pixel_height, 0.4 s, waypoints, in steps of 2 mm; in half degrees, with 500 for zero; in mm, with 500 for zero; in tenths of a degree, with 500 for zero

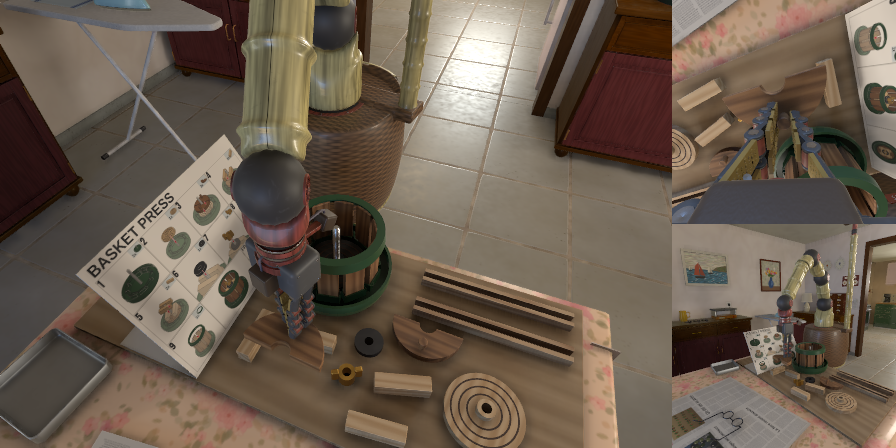R -68 563 343, 1 100 3, -76 -1 65, 15. Base. Camera 1519, 0 71 70, 100 0 0

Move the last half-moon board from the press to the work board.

R291357431499498500494 B500500500
